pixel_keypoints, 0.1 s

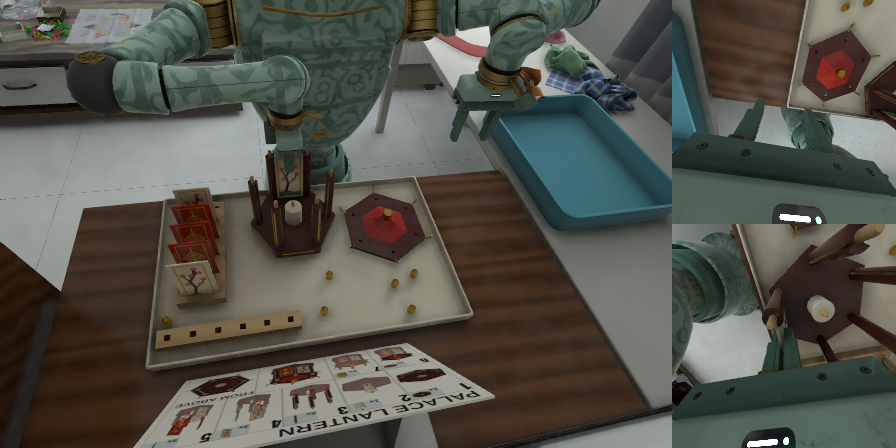R -104 -130 809, -7 59 81, 18 80 -57, 2. L 273 -184 745, -6 59 80, -99 5 -12, 52. Base. Camera 721, 7 -59 -80

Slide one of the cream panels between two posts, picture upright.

R450347502452409499453417504 L655285500 B500500500
